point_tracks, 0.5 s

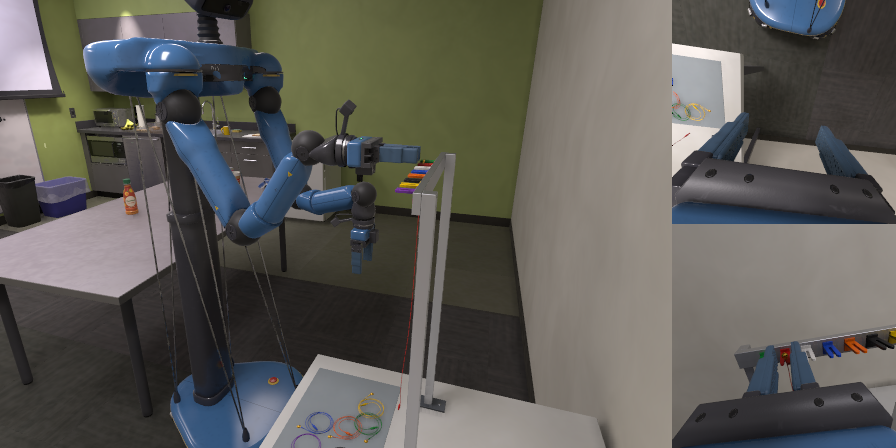R 152 -137 810, 94 12 -32, -34 31 -89, 21. L 83 123 1289, 0 94 34, 39 -31 87, 94. Base. Camera 1530, 0 -94 -34
0: (353.8, 149.9, 0.848)
1: (413.7, 151.8, 0.828)
2: (410.1, 155.2, 0.792)
10: (362.3, 226.2, 1.249)
11: (367.3, 255.2, 1.339)
12: (355.3, 269.4, 1.240)
base: (0.000, 0.000, 0.000)

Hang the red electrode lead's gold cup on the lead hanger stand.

0: (323.0, 145.7, 0.868)
1: (384.3, 145.3, 0.875)
2: (371.6, 153.1, 0.784)
10: (362.1, 226.1, 1.249)
11: (367.1, 255.1, 1.339)
12: (355.2, 269.3, 1.240)
